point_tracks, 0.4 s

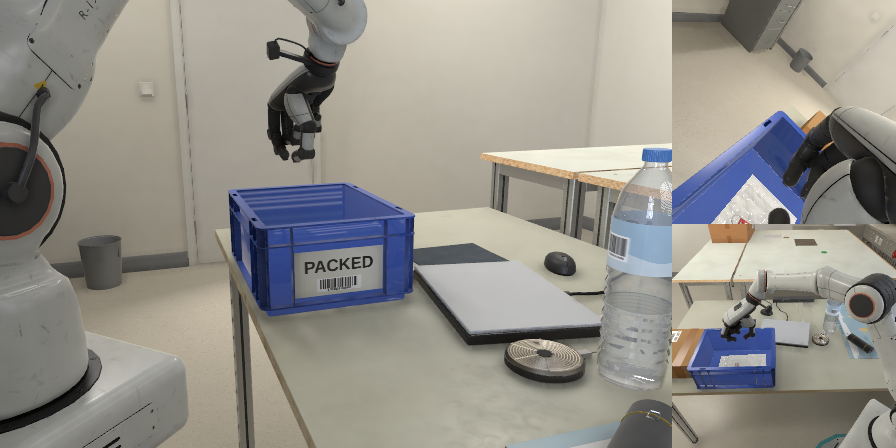R -85 -121 1114, 1 97 25, -54 -21 82, 14, tips 24 41 155, 25 92 157, 9 61 105, -14 57 94, -30 55 85. Camera 405, -1 -97 -24
0: (289.1, 97.8, 1.084)
1: (295.5, 161.9, 1.100)
2: (287.2, 159.9, 1.128)
3: (0.024, 0.041, 0.155)
4: (0.025, 0.092, 0.157)
5: (0.009, 0.061, 0.105)
6: (-0.014, 0.057, 0.094)
7: (-0.030, 0.055, 0.085)

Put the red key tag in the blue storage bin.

0: (289.9, 98.8, 1.085)
1: (295.9, 162.8, 1.100)
2: (287.5, 160.8, 1.128)
6: (-0.014, 0.058, 0.093)
